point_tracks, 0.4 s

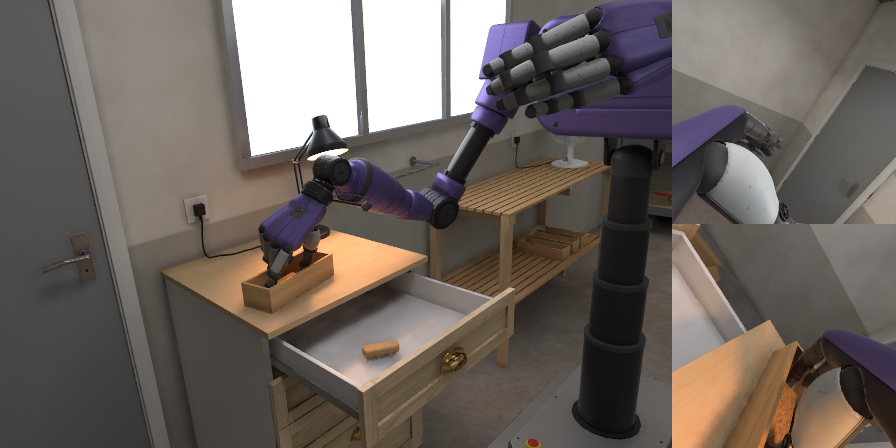R -137 161 1355, -20 88 43, -57 25 -78, 74, tips 24 11 218, 27 144 219, 11 78 110, -18 75 98, -39 73 89. L 321 -255 832, -67 24 70, 67 -20 71, 168, tips 26 18 216, 37 -182 218, 7 -183 219, -22 -184 213, -49 -181 180. Camera 710, -7 -95 -30
0: (293.0, 243.6, 1.304)
1: (296.5, 275.2, 1.392)
2: (274.5, 286.8, 1.318)
3: (0.024, 0.011, 0.218)
4: (0.027, 0.144, 0.219)
5: (0.011, 0.078, 0.110)
6: (-0.018, 0.075, 0.098)
7: (-0.039, 0.073, 0.089)
10: (596.7, 37.9, 0.748)
11: (543.2, 74.9, 0.899)
12: (499.4, 72.4, 0.765)
13: (0.026, 0.018, 0.216)
14: (0.037, -0.182, 0.218)
15: (0.007, -0.183, 0.219)
16: (-0.022, -0.184, 0.213)
17: (-0.049, -0.181, 0.180)

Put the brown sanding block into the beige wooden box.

0: (293.2, 244.0, 1.306)
1: (298.6, 274.6, 1.401)
2: (272.1, 288.3, 1.312)
3: (0.026, -0.004, 0.218)
4: (0.027, 0.160, 0.219)
5: (0.011, 0.076, 0.122)
6: (-0.018, 0.075, 0.104)
7: (-0.037, 0.070, 0.097)
10: (596.6, 38.0, 0.748)
11: (543.1, 74.9, 0.899)
12: (499.3, 72.4, 0.764)
